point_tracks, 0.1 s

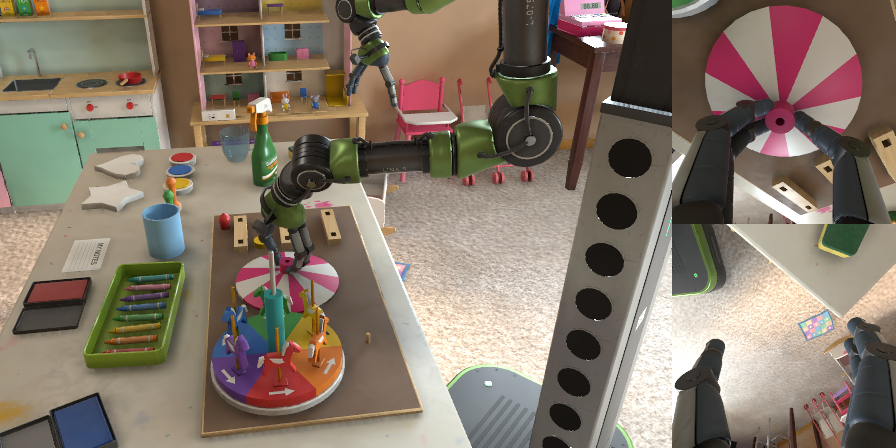R 99 -353 1689, -1 86 51, -76 -33 55, 126, tips 0 -75 146, 12 74 147, -12 74 147. L -96 72 1179, 0 87 50, -82 -28 49, 19, tips 0 17 144, 12 -19 146, -12 -19 146. Base. Camera 707, 0 -87 -50
0: (372.9, 50.5, 1.628)
1: (392.8, 100.3, 1.648)
2: (350.4, 88.7, 1.729)
3: (0.000, -0.075, 0.146)
4: (0.012, 0.074, 0.147)
5: (-0.012, 0.074, 0.147)
10: (281.9, 205.6, 1.120)
11: (276.9, 257.7, 1.189)
12: (292.8, 264.0, 1.169)
13: (0.000, 0.017, 0.144)
14: (0.012, -0.019, 0.146)
15: (-0.012, -0.019, 0.146)
base: (0.000, 0.000, 0.000)

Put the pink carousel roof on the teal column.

0: (372.9, 50.5, 1.628)
1: (392.9, 100.3, 1.648)
2: (350.5, 88.8, 1.729)
10: (280.3, 191.8, 1.103)
11: (278.4, 246.6, 1.168)
12: (288.3, 250.5, 1.156)
13: (0.000, -0.010, 0.130)
14: (0.012, 0.005, 0.136)
15: (-0.012, 0.006, 0.136)
